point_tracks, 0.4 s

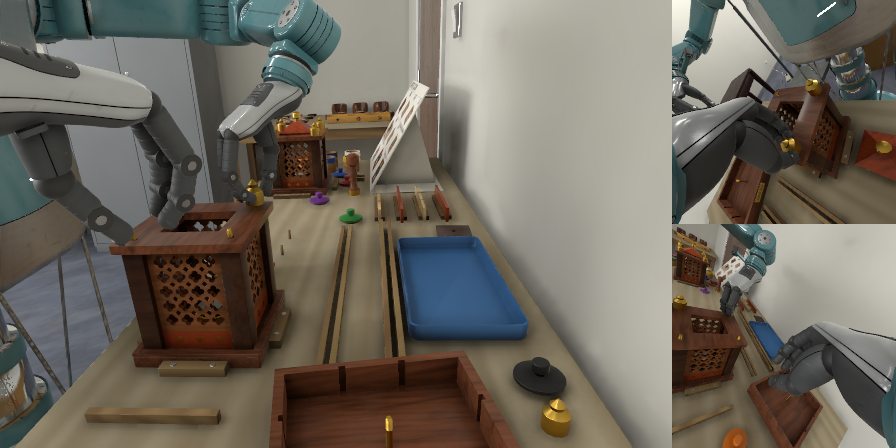R -140 -6 315, 11 75 65, 77 -47 42, 16, tips 15 31 125, 24 63 125, 6 63 126. L -107 -45 585, 5 94 34, 66 -29 70, 17, tips 15 -31 124, 24 -64 125, 6 -62 125. Base. Camera 1153, -5 -94 -34
0: (50.8, 44.6, 0.238)
1: (114.0, 227.2, 0.308)
2: (162.7, 203.6, 0.323)
3: (0.015, 0.031, 0.125)
4: (0.024, 0.063, 0.125)
5: (0.006, 0.063, 0.126)
10: (243.0, 95.1, 0.544)
11: (264.6, 185.9, 0.598)
12: (242.9, 192.4, 0.572)
13: (0.015, -0.031, 0.124)
14: (0.024, -0.064, 0.125)
15: (0.006, -0.062, 0.125)
base: (0.000, 0.000, 0.000)

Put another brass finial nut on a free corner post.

0: (50.8, 44.7, 0.238)
1: (113.8, 227.3, 0.308)
2: (162.8, 203.5, 0.323)
10: (242.2, 95.2, 0.544)
11: (261.9, 188.9, 0.584)
12: (245.5, 189.6, 0.585)
13: (0.017, -0.048, 0.118)
14: (0.022, -0.053, 0.121)
15: (0.006, -0.056, 0.123)
